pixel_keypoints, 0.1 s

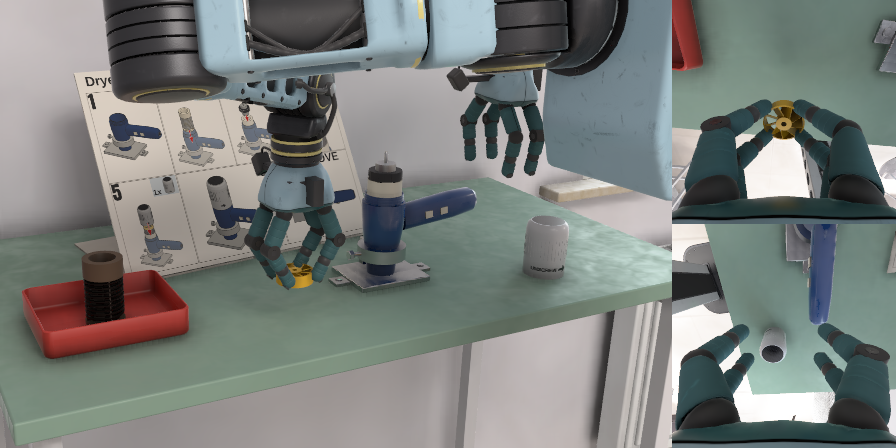R 225 -91 1260, -4 95 32, -44 -30 85, 71, tips 18 -44 131, 19 43 131, -19 43 131, -19 -43 131. L -49 54 1096, -3 95 32, 83 -16 54, 21, tips 19 17 130, 19 -20 131, -19 -20 131, -19 19 131. Base. Camera 477, 3 -95 -32

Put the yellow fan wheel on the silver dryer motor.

R706308516720449514677423515t500499500i500501500m500501500r500499500 L483351521489492516472497524t499492497i500515495m500515495r500486495 B500500500
